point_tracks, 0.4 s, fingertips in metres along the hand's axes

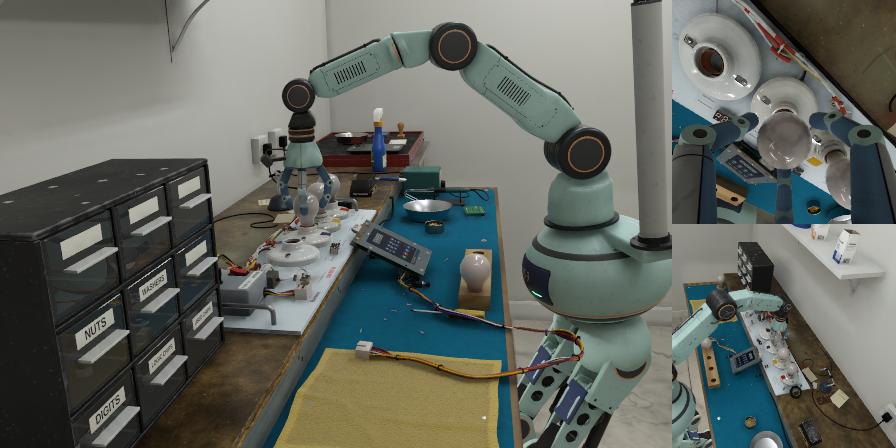R -70 -44 1504, 5 96 27, 4 -27 96, 66, tips 0 -41 146, 35 20 146, -36 21 146. Base. Camera 1385, -4 -96 -27
0: (301.6, 152.7, 1.472)
1: (303.1, 208.4, 1.463)
2: (306.2, 199.5, 1.545)
3 thumb: (0.000, -0.041, 0.146)
4 index: (0.035, 0.020, 0.146)
5 middle: (-0.036, 0.021, 0.146)
base: (0.000, 0.000, 0.000)

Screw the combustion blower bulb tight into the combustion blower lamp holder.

0: (301.9, 152.5, 1.471)
1: (317.4, 206.5, 1.473)
2: (292.7, 201.1, 1.534)
3 thumb: (0.000, -0.040, 0.146)
